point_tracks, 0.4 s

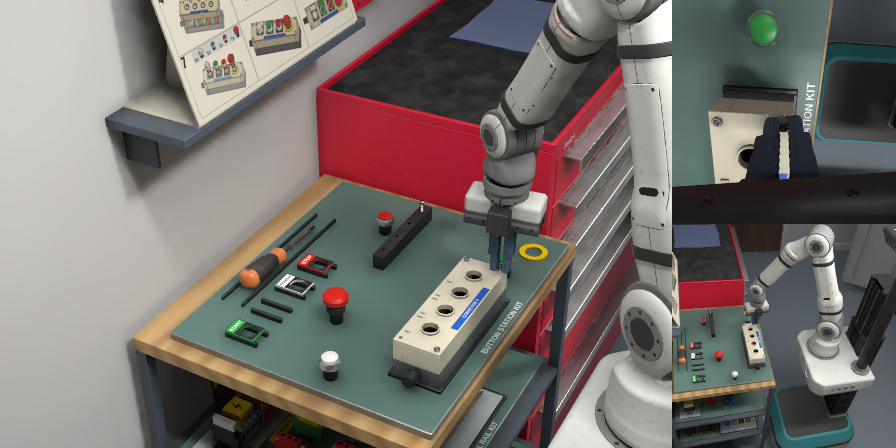R 247 57 1572, 2 83 56, 92 20 -33, 7. Base. Camera 1799, -3 -84 -54
0: (505.4, 193.5, 1.506)
1: (491.2, 259.4, 1.577)
2: (508.9, 263.2, 1.568)
base: (0.000, 0.000, 0.000)

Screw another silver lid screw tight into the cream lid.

0: (505.4, 193.5, 1.506)
1: (497.4, 257.7, 1.581)
2: (502.6, 265.2, 1.565)
